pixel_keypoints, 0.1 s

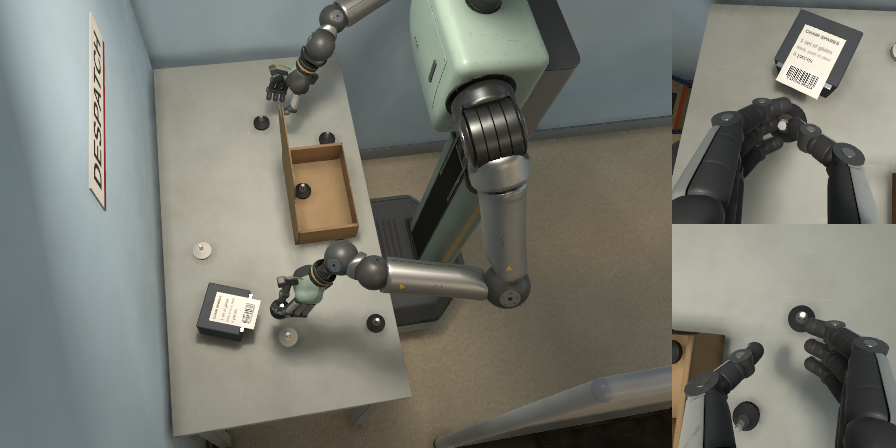R -163 -347 1698, -53 53 67, -34 -85 41, 42, tips 0 -30 145, 23 29 146, 0 29 147, -23 29 146. L -127 195 1414, -60 52 61, -23 -84 49, 6, tips 0 12 144, 23 -2 144, 0 -11 147, -23 -6 144. Base. Camera 2304, 7 -42 -91

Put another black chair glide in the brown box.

R454278507438334509433305510t500500500i500499500m500500500r500499500 L491563513461592511462601514t500493497i500501500m500512495r500501500 B500500500
